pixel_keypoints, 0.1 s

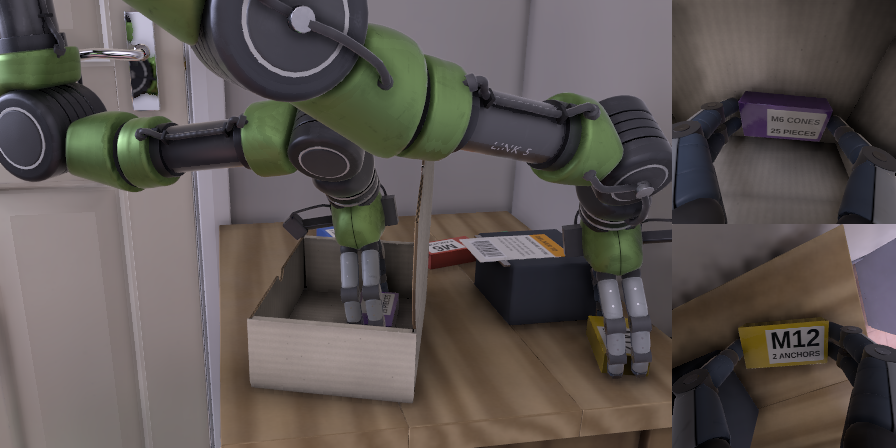R 301 123 744, 17 94 29, -15 32 -94, 83, tips 0 -49 145, 12 50 147, -12 50 146. L 45 99 799, 17 94 29, 18 -32 93, 95, tips 0 57 145, 12 -55 146, -12 -55 146. Base. Camera 377, 0 -95 -33

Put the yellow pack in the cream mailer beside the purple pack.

R771511498767639490786697509t500510500i500491500m500491501 L521476498544593501531659495t500500500i500500500m500500500 B500500500
